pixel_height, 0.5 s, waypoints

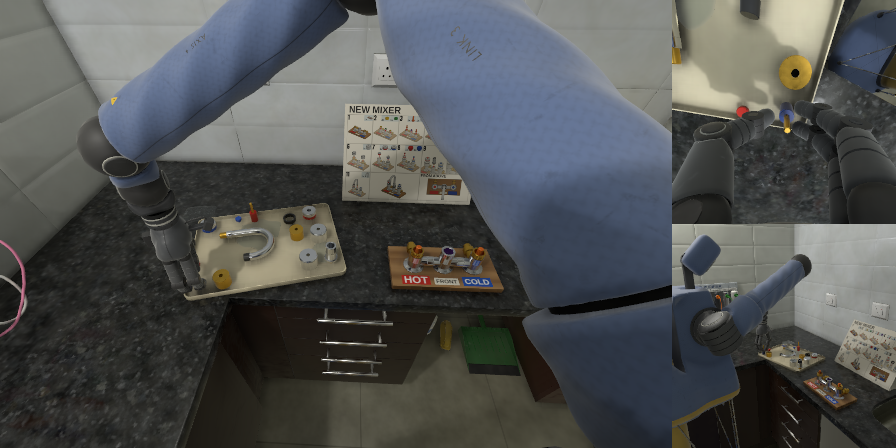R -340 567 410, -1 100 -1, 32 0 -95, 24, tips 0 -24 177, 15 23 178, -15 22 178. Base. Head -6 44. Camera 618, 0 70 72, 100 0 0

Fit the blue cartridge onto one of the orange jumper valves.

R193275046500500500496t500504500i500497500m500496500 B500500500 E501500
